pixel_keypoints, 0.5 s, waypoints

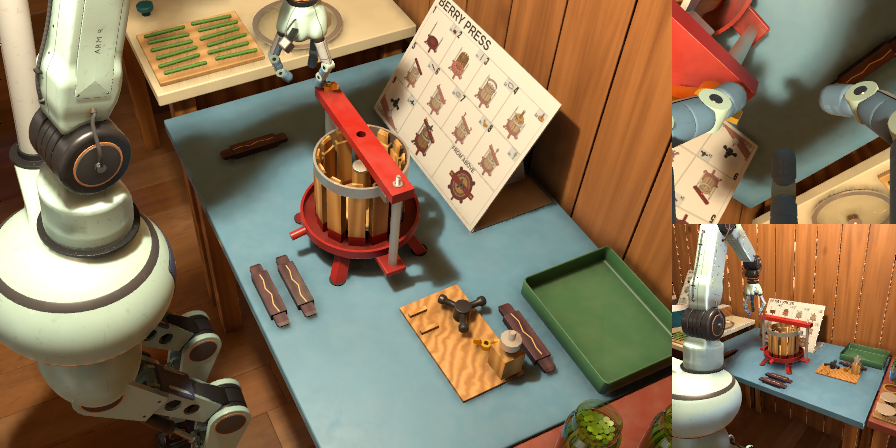R -54 -277 1431, 1 68 73, -68 -53 51, 51, tips 0 -35 147, 28 17 147, -29 16 147. Base. Camera 1136, -1 -68 -73

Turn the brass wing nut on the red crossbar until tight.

R494176510491278507499247512t500504499i500500500m500501500 B500500500
